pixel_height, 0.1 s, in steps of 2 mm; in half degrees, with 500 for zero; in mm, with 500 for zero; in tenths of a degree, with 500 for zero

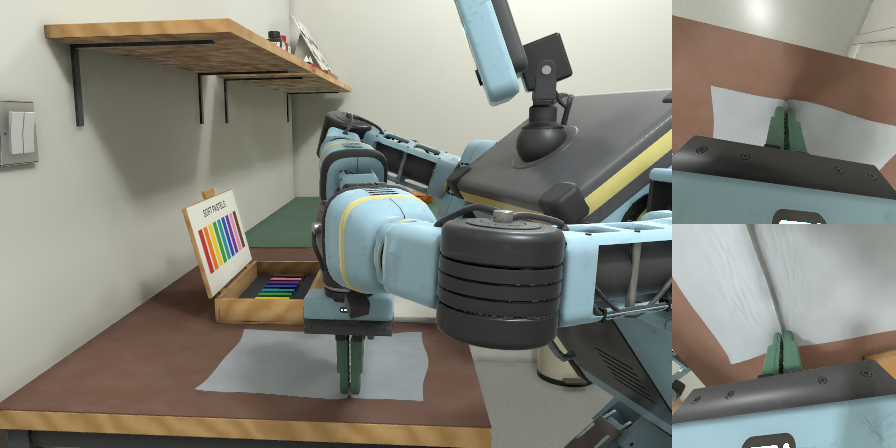R 45 339 993, 0 100 0, -99 0 13, 2. L 13 339 786, 0 100 1, -99 0 14, 3. Base. Camera 1152, 0 16 99, 100 2 0

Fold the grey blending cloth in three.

R365331406500500500503 L347385405500500500503 B500500500
